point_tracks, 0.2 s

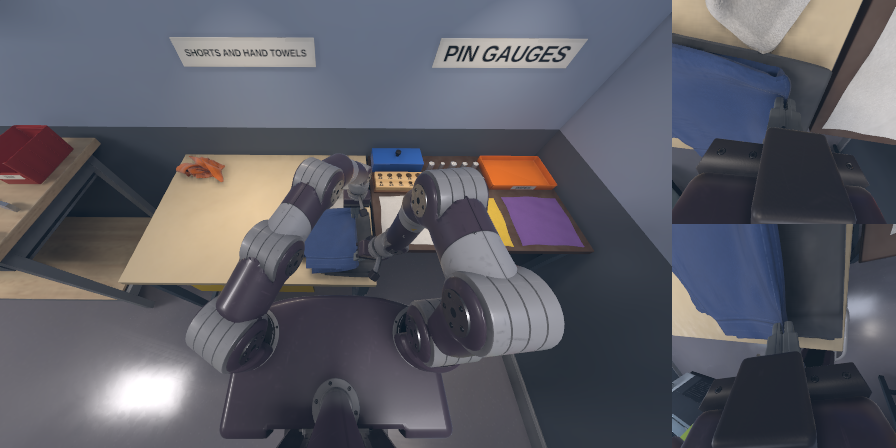R 79 117 800, -39 33 86, 92 20 34, 4. L 74 -42 894, 0 52 85, 100 -1 0, 4. Base. Head 0 58. Camera 1626, 0 -53 -85
0: (375.2, 248.1, 0.697)
1: (354.1, 255.3, 0.796)
2: (360.0, 256.3, 0.804)
10: (356.0, 193.5, 0.792)
11: (356.6, 212.5, 0.894)
12: (350.6, 212.6, 0.894)
base: (0.000, 0.000, 0.000)
head: (-0.002, 1.013)

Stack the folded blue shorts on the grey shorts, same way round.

0: (381.7, 248.2, 0.702)
1: (360.6, 255.5, 0.802)
2: (365.5, 256.3, 0.809)
10: (362.0, 193.9, 0.795)
11: (362.3, 212.8, 0.898)
12: (355.9, 212.9, 0.898)
